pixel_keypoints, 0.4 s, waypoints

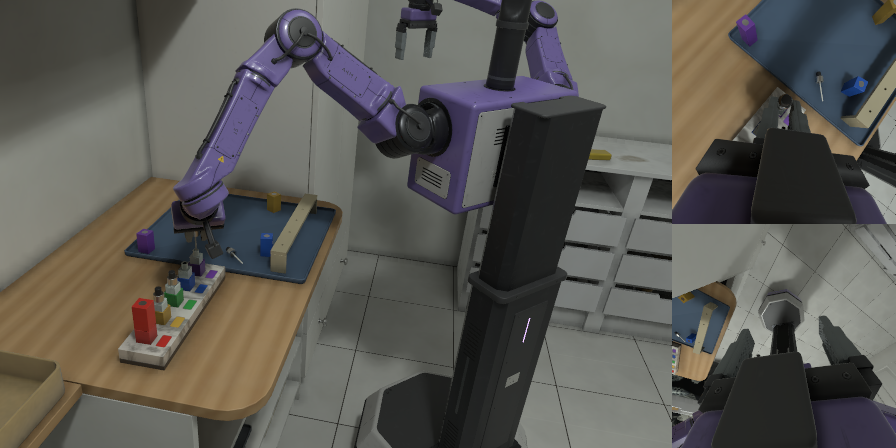R 223 -486 1589, -6 89 46, 84 -20 51, 94. L -292 20 1157, -27 38 89, 94 -10 33, 19. Base. Camera 704, 6 -89 -46

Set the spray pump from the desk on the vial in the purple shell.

R582179500 L363487506368519504353522506 B500500500
